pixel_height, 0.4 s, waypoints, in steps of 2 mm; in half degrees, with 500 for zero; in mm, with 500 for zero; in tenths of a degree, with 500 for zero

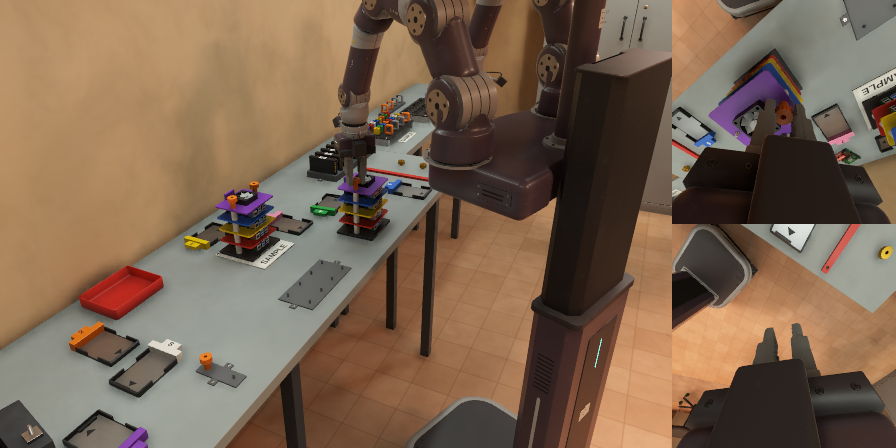R 363 537 1579, 0 100 0, -20 0 98, 21. L 29 585 1342, 0 100 0, -96 0 -28, 23. Base. Camera 1604, -2 47 88, 100 4 0

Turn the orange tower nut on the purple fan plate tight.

R466126534 L355178509500537500497 B500500500
